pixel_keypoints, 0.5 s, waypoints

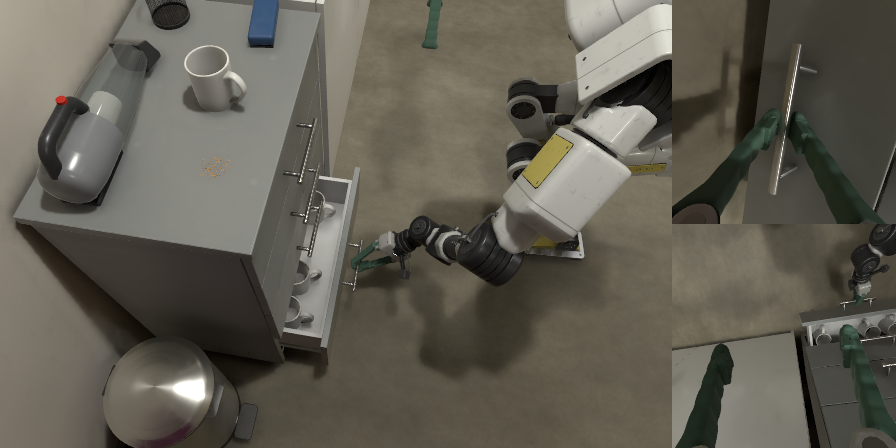R 217 -452 1109, 4 49 87, -17 86 -48, 124. L 66 122 1482, -73 40 56, -69 -46 -57, 10. Camera 1521, -1 -49 -87

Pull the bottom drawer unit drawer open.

R603133500597168500592232500 L589544493554564495559568491
